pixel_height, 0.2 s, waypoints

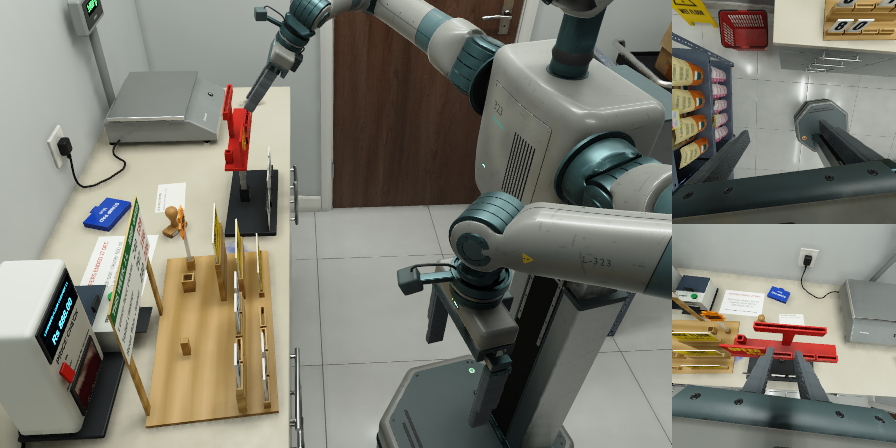R -192 626 1191, -55 84 0, 0 0 100, 38. L 171 652 458, 0 100 0, -27 0 96, 128. Base. Camera 937, 1 64 77, 100 -1 0

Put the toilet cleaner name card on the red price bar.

R269107321499536486500 L454373285500500500500 B500500500
